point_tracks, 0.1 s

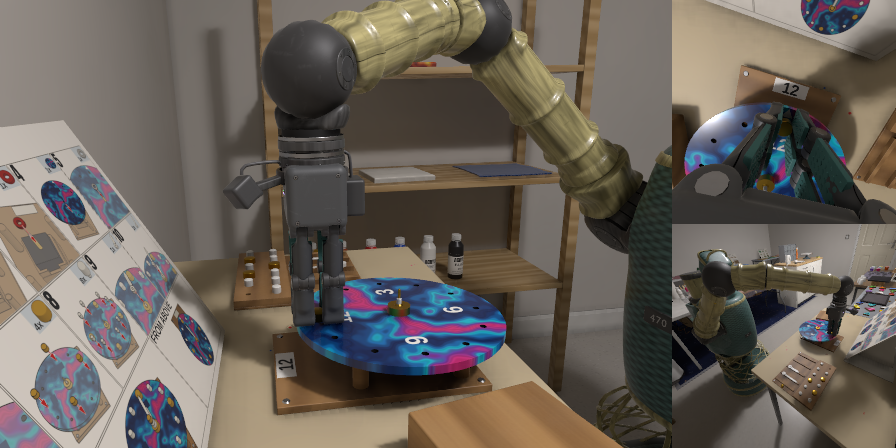R -20 82 517, 2 97 26, -15 -25 96, 14. Camera 284, -2 -97 -25
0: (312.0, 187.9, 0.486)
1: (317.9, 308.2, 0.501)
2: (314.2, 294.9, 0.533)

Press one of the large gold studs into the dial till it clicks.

0: (311.3, 186.2, 0.486)
1: (317.0, 304.7, 0.505)
2: (314.3, 295.0, 0.529)
